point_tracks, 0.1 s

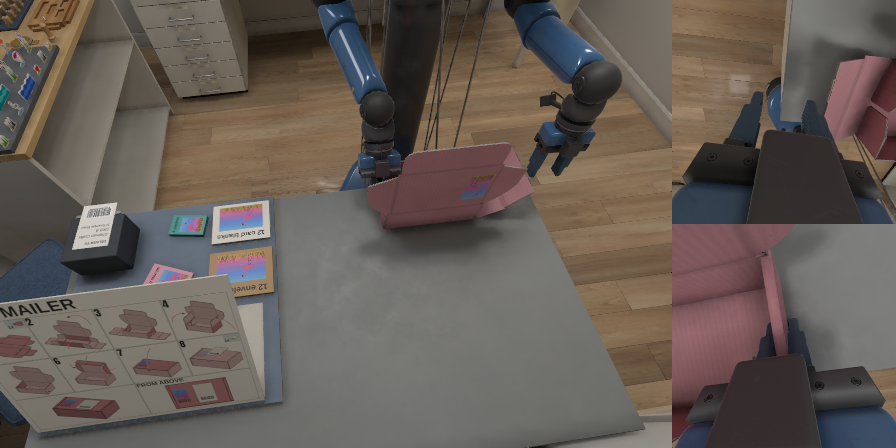R 111 -56 883, 8 90 43, -99 11 -3, 13. L 497 -130 842, 3 60 80, -100 5 0, 50. Base. Camera 761, -2 -50 -86
0: (377.8, 153.4, 0.832)
1: (386.0, 199.9, 0.884)
2: (372.7, 201.4, 0.883)
10: (568.4, 126.9, 0.747)
11: (528.8, 169.0, 0.842)
12: (558.2, 167.5, 0.842)
base: (0.000, 0.000, 0.000)

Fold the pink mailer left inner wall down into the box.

0: (377.0, 154.3, 0.835)
1: (384.7, 200.9, 0.886)
2: (373.0, 202.2, 0.884)
10: (564.0, 133.7, 0.763)
11: (526.9, 175.9, 0.855)
12: (555.1, 172.8, 0.857)
